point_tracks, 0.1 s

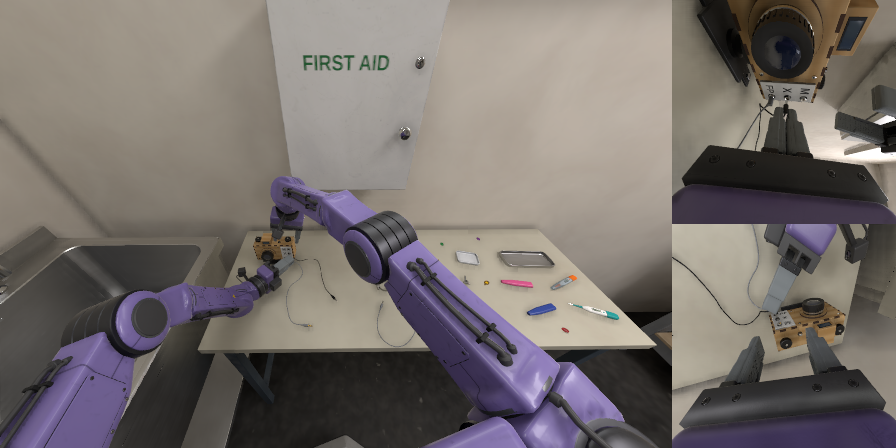R -165 44 749, -20 62 76, -98 -11 -16, 60. L -167 132 797, 57 -45 69, 19 -75 -64, 6. Base. Head -16 41. Camera 686, 0 -76 -65
0: (286.8, 212.7, 0.658)
1: (297.6, 237.4, 0.756)
2: (273.4, 234.9, 0.743)
10: (261.1, 281.2, 0.714)
11: (288.2, 257.7, 0.789)
12: (287.8, 262.3, 0.805)
base: (0.000, 0.000, 0.000)
head: (-0.285, 0.713)

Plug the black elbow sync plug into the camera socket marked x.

10: (260.9, 280.6, 0.715)
11: (287.9, 257.7, 0.792)
12: (287.6, 261.3, 0.804)
